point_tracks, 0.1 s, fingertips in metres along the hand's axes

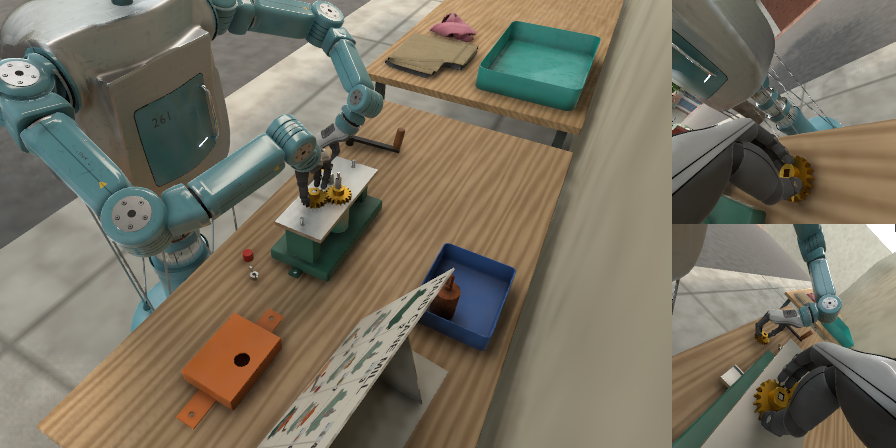R -49 -73 1017, -1 72 69, 42 -62 66, 45, tips 15 16 124, 21 76 125, 4 77 125. L -35 -154 1275, -1 72 69, 98 -13 14, 18, tips 16 -29 124, 21 -61 125, 4 -63 125. Base. Camera 797, 1 -72 -69
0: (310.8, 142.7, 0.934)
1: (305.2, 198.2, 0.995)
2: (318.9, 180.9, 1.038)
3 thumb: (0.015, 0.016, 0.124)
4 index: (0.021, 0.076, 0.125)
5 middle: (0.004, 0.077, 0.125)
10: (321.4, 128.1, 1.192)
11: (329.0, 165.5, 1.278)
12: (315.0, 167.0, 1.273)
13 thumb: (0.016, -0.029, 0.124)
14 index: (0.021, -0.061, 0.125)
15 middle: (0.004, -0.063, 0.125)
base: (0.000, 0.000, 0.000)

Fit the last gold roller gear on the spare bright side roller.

0: (308.5, 131.7, 0.906)
1: (302.7, 189.4, 0.967)
2: (317.2, 172.0, 1.010)
4 index: (0.021, 0.077, 0.125)
10: (321.3, 127.9, 1.192)
11: (326.2, 165.6, 1.276)
12: (317.8, 166.5, 1.273)
13 thumb: (0.017, -0.045, 0.119)
14 index: (0.021, -0.051, 0.122)
15 middle: (0.004, -0.056, 0.123)
